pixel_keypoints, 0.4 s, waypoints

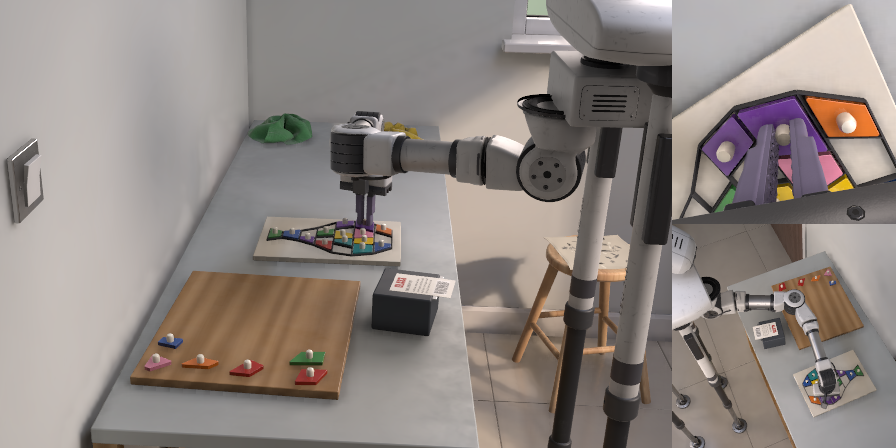R 67 -11 2174, -1 92 38, 92 16 -35, 11. Base. Camera 851, 2 -92 -38

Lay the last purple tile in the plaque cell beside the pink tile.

R529421501519491502537496499 B500500500
